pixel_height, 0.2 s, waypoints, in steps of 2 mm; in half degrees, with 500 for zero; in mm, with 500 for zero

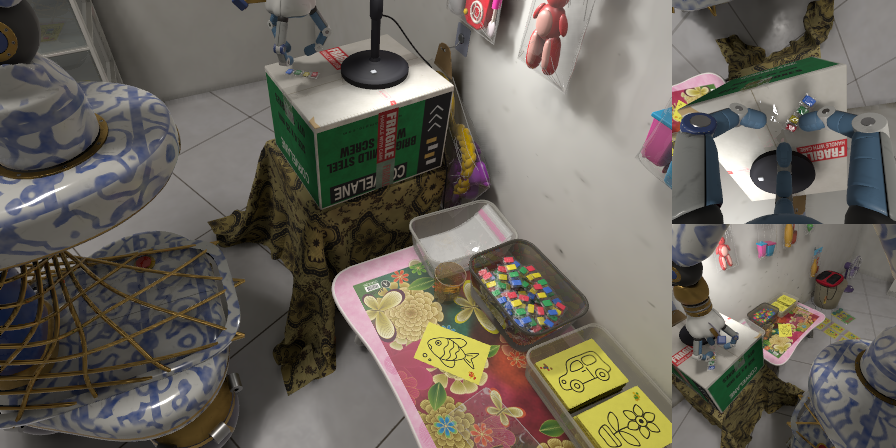R -94 459 896, -1 100 -1, 33 2 95, 38, tips 0 -29 133, 22 13 131, -22 13 131. Camera 1089, -2 72 69, 100 3 0

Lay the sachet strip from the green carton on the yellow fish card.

R299057309501501500505t500499500i504502501m496502501
